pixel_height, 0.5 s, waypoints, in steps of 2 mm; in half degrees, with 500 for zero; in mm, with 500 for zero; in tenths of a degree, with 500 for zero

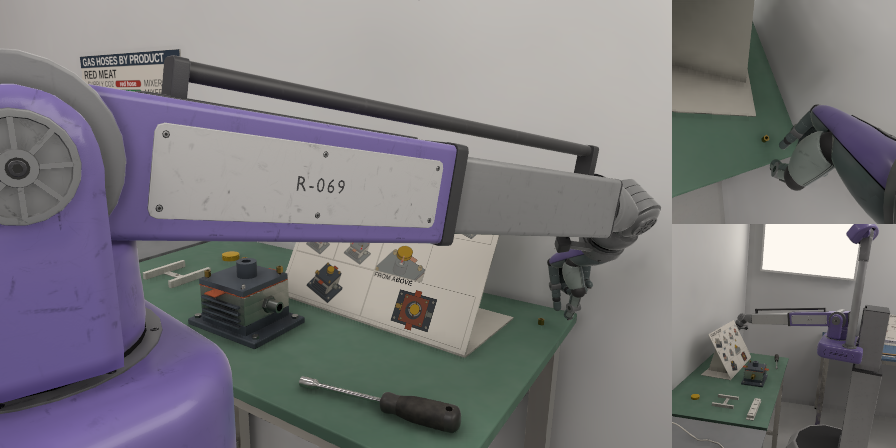R 391 373 861, 1 100 0, -14 0 99, 5, tips 15 30 122, 15 65 123, 6 36 87, -9 31 78, -19 32 70. Base. Camera 1235, 0 25 97, 100 1 0

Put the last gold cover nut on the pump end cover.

R541316417500490501499t500501500i500501500m500500500r500499499l501500500 B500500500
